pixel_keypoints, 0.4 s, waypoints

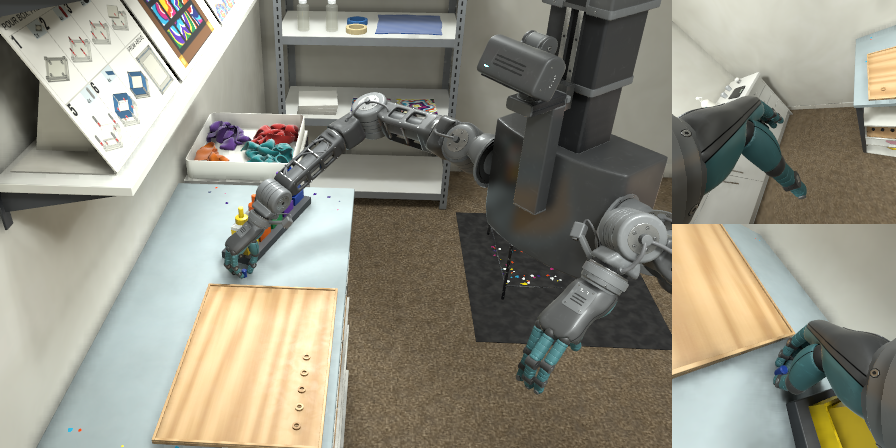R -246 126 1815, 0 84 54, -87 27 -42, 13, tips 15 32 124, 24 59 125, 6 61 125, -10 41 66. L 325 205 1021, 0 84 54, 81 -31 49, 96, tips 15 12 123, 21 -106 124, 4 -106 125, -13 -107 122. Base. Camera 1103, 0 -84 -54

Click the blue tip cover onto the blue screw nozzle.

R405513500413567499404570501t499501500i500494500m501498500r500500500 L727608500 B500500500
